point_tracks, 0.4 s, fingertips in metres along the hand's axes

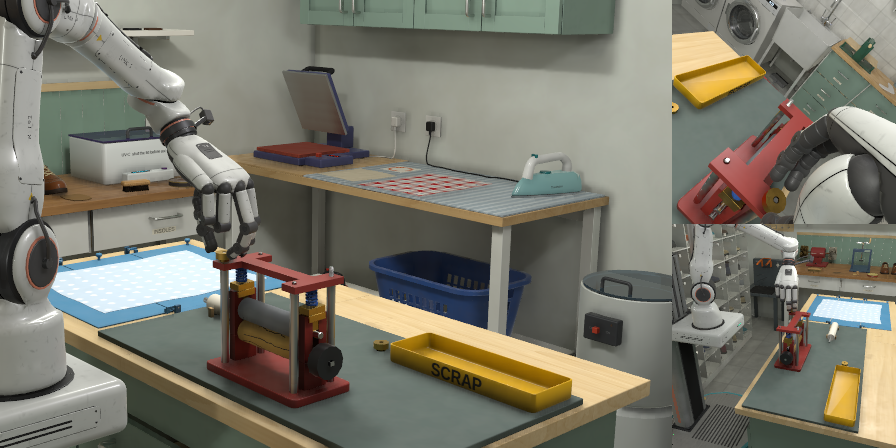R -194 35 1798, -1 97 23, 81 14 -56, 37, tips 21 37 176, 34 95 178, 9 96 178, -14 57 94, -30 56 85. Base. Camera 660, 1 -98 -21
0: (222.0, 175.4, 1.770)
1: (210.9, 240.8, 1.814)
2: (235.6, 245.9, 1.781)
3 thumb: (0.021, 0.037, 0.176)
4 index: (0.034, 0.095, 0.178)
5 middle: (0.009, 0.096, 0.178)
6 ring: (-0.014, 0.057, 0.094)
7 little: (-0.030, 0.056, 0.085)
base: (0.000, 0.000, 0.000)

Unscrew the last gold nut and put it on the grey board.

0: (222.8, 176.9, 1.772)
1: (223.4, 241.0, 1.826)
2: (222.7, 248.9, 1.771)
7 little: (-0.030, 0.055, 0.085)
